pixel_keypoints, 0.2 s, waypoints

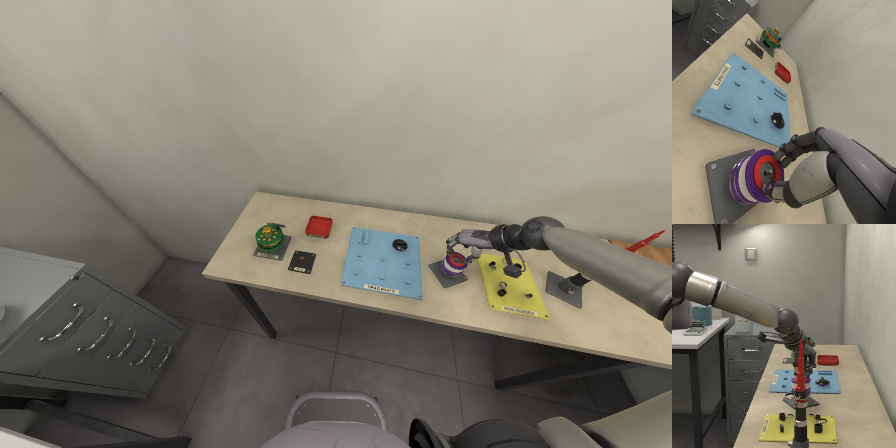R 344 90 629, 1 65 76, -72 -52 45, 26, tips 13 20 105, 20 58 106, 5 59 106, -8 34 55. Base. Camera 621, 0 -66 -75

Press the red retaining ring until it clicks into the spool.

R641506499630555496612538502t498501500i500502500m500501500r500500500 B500500500
